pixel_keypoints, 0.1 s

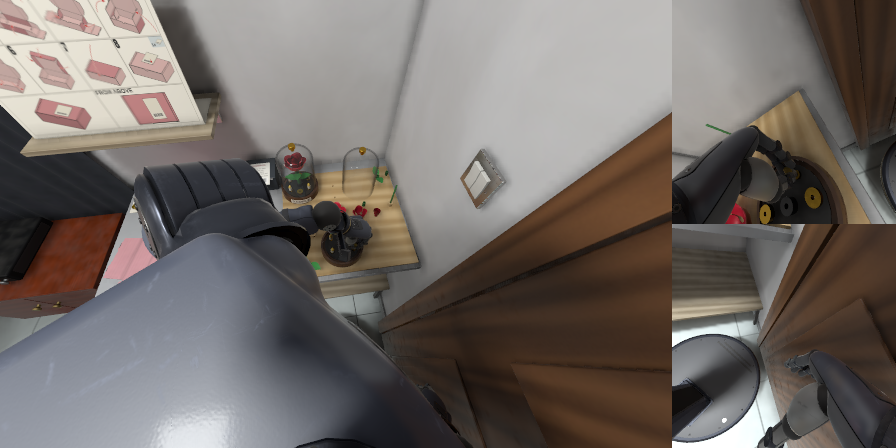R 183 473 570, -34 68 65, 60 -38 71, 96, tips 15 -12 123, 21 106 124, 4 106 125, -13 107 122, -28 104 102. L 63 67 727, -9 49 87, -95 21 -22, 2, tips 16 -37 124, 24 -54 126, 7 -54 125, -10 -42 56, -22 -41 51. Base. Head 51 60. Camera 1537, 0 -50 -87

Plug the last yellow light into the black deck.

R600764500 L525503503517530504520529501t500492497i499504498m500504498r500500500l501500501 B500500500 E499500
